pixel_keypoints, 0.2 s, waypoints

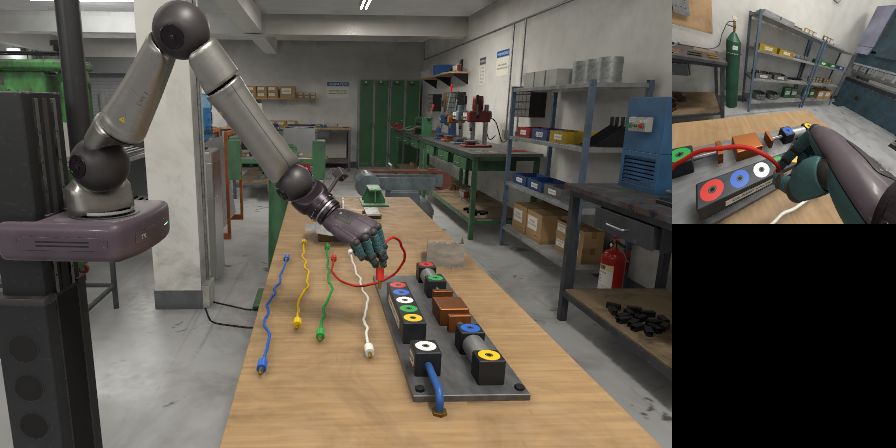R 87 77 1060, 42 84 34, 68 -4 -73, 0, tips 15 35 124, 16 55 126, 6 45 66, -10 42 59, -22 41 53. Base. Camera 450, 1 -97 -22

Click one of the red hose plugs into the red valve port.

R520478515544543524550545523t500506498i501494498m500500500r500500500l500500500 B500500500
